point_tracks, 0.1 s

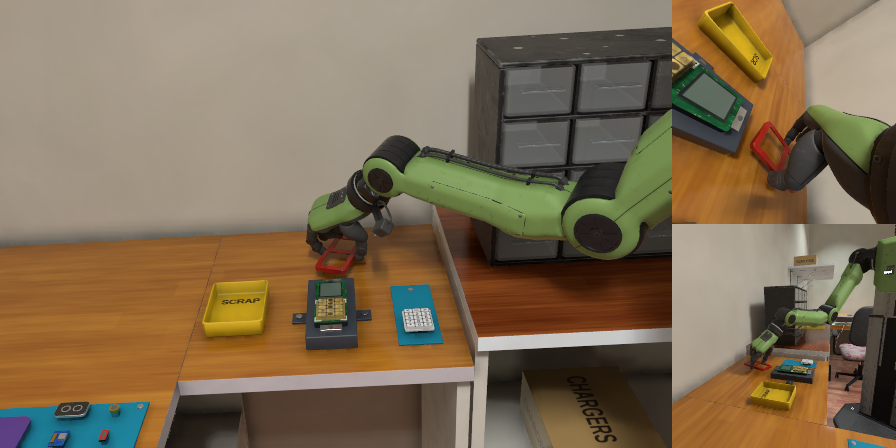R 7 44 1108, 16 62 77, -96 -9 27, 29, tips 18 16 124, 15 76 125, 6 45 63, -10 43 56. Base. Camera 560, -6 -89 -44
0: (326.4, 202.6, 1.016)
1: (353.8, 251.8, 1.102)
2: (324.6, 248.8, 1.115)
3: (0.018, 0.016, 0.124)
4: (0.015, 0.076, 0.125)
5: (0.006, 0.045, 0.063)
6: (-0.010, 0.043, 0.056)
base: (0.000, 0.000, 0.000)

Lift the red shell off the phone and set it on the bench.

0: (327.7, 209.8, 1.020)
1: (350.0, 257.8, 1.108)
2: (329.8, 255.6, 1.117)
3: (0.017, 0.022, 0.124)
4: (0.016, 0.071, 0.125)
